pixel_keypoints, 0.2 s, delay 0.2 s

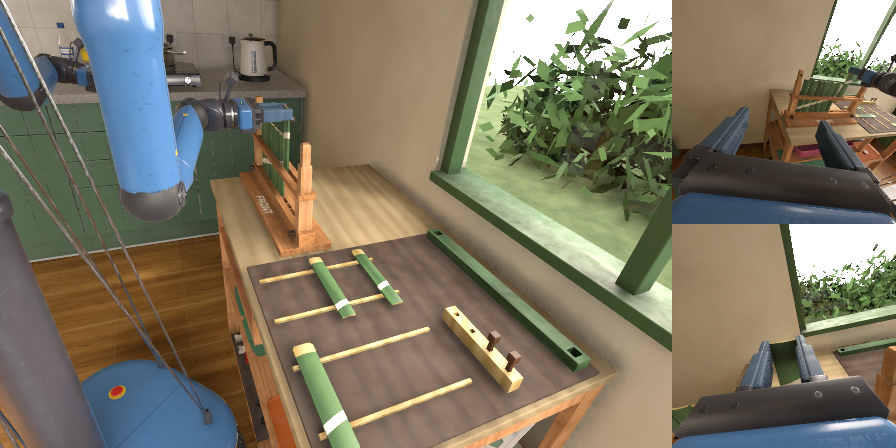R -129 -284 974, 91 -15 37, 39 54 -74, 34. L -665 -449 1222, 97 13 20, 11 52 -85, 94. Base. Camera 589, 7 -85 -52

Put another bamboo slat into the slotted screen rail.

R403366531446357525451365534 L249276500 B500500500
